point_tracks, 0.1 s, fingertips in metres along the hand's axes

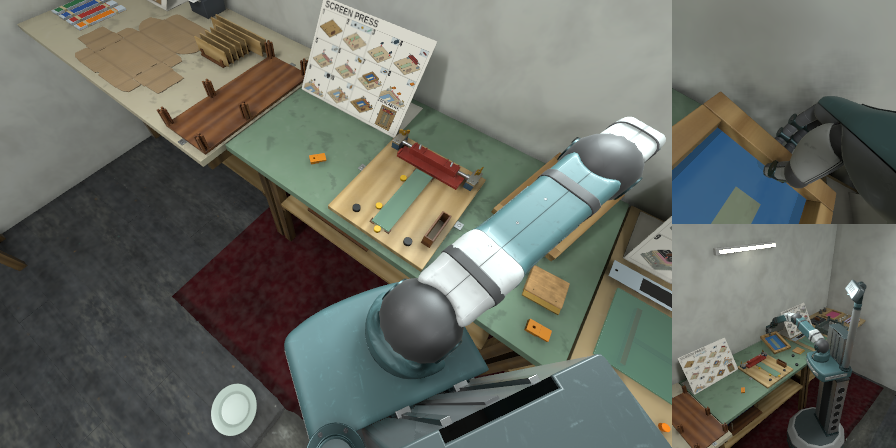R 727 -139 905, 2 51 86, 79 -54 30, 18, tips 15 27 125, 24 60 125, 5 60 124. Base. Camera 766, 0 -50 -87
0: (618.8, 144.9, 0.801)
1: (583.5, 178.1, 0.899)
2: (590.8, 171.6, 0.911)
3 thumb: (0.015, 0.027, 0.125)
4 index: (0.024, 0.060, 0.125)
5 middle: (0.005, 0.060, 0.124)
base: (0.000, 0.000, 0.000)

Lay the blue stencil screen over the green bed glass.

0: (627.3, 137.4, 0.779)
1: (591.6, 171.3, 0.879)
2: (596.0, 167.4, 0.885)
3 thumb: (0.018, 0.060, 0.112)
4 index: (0.021, 0.046, 0.119)
5 middle: (0.005, 0.049, 0.119)
